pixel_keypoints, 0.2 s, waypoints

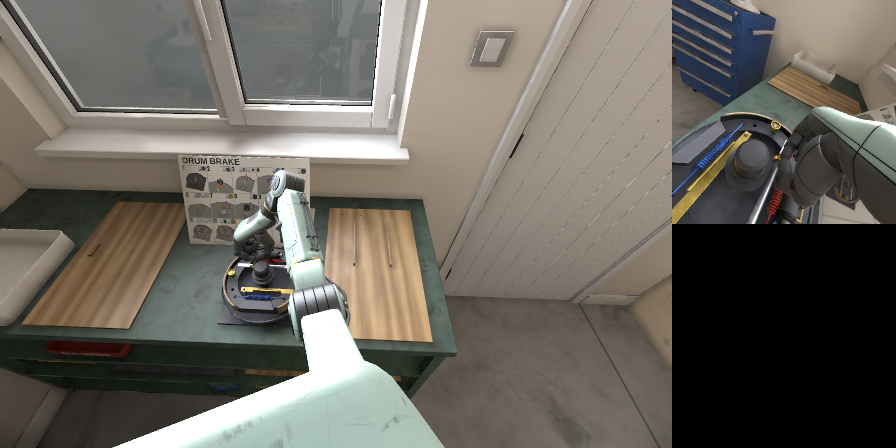R -235 107 865, 5 82 57, -100 4 3, 0, tips 22 48 129, 25 65 131, 8 53 89, -14 49 80. Base. Head 70 48. Camera 804, 0 -67 -74

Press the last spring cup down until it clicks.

R424513489434552512428551512t500503498i501496498m500500496r500500496 B500500499 E498500
